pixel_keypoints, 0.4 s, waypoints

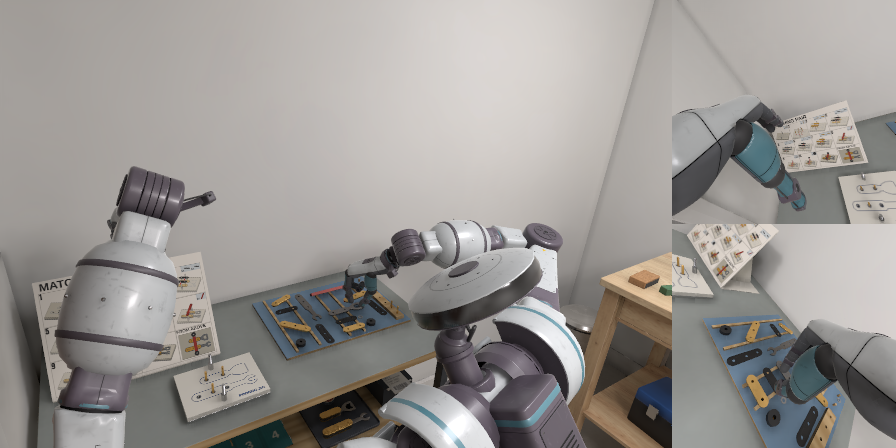R 65 234 1397, -12 89 45, -87 -31 38, 5, tips 21 40 153, 24 77 155, 9 54 92. L -381 70 895, -14 79 60, 70 51 -51, 119, tips 22 14 152, 30 -130 154, 6 -130 154. Base. Camera 884, 3 -92 -40

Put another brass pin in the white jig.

R560549568557598565547594563t500500500m500500500 L301478500326580500292523500 B500500500
